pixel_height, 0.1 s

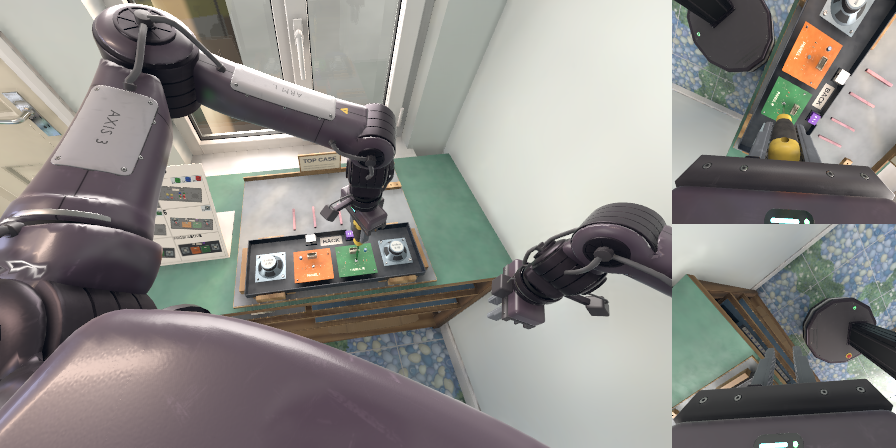R 342 555 164, -1 100 1, -37 0 -93, 25. L 56 526 340, 0 100 0, -51 0 86, 31. Base. Head 22 55. Camera 732, 0 82 57, 100 0 0

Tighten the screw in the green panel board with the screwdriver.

R494307177 L359231207500447500469 B500500500
